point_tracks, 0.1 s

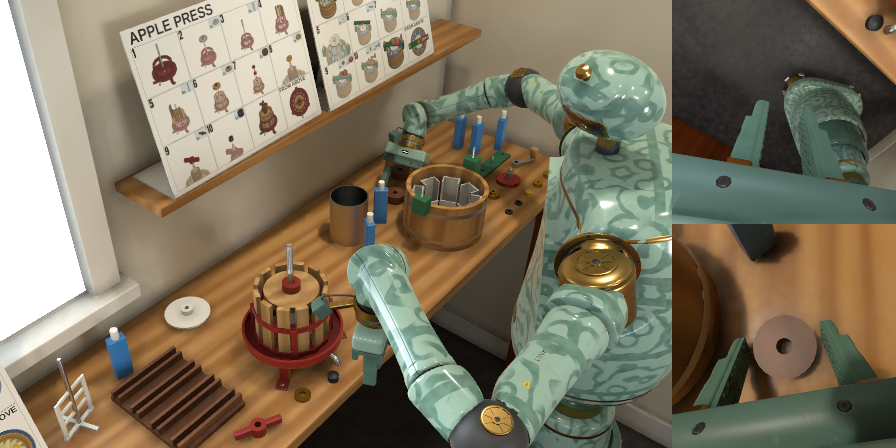R 155 -82 1862, -30 95 3, -88 -29 38, 63. L 59 236 1159, -1 81 59, 26 -57 78, 28. Base. Camera 1057, 1 -81 -59
0: (408.1, 147.6, 1.858)
1: (408.8, 195.9, 1.847)
2: (379.9, 187.2, 1.878)
10: (374.8, 314.3, 1.088)
11: (374.7, 357.7, 1.178)
12: (368.1, 379.1, 1.141)
base: (0.000, 0.000, 0.000)

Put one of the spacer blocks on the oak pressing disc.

0: (408.3, 147.4, 1.858)
1: (408.9, 195.7, 1.846)
2: (380.0, 187.0, 1.878)
10: (374.8, 314.5, 1.088)
11: (374.7, 357.9, 1.178)
12: (368.1, 379.3, 1.140)
